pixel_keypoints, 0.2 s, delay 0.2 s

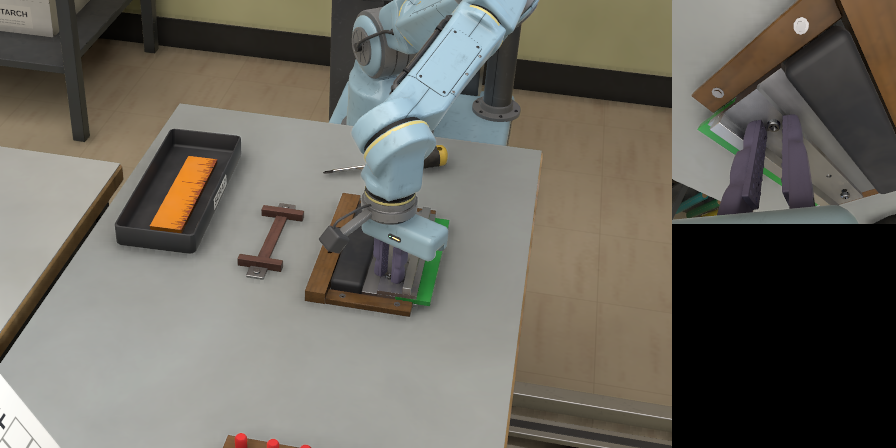R 63 56 1446, -3 82 57, -80 -36 47, 14. Camera 903, 3 -82 -57

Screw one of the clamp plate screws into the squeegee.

R553452496561565504535569489
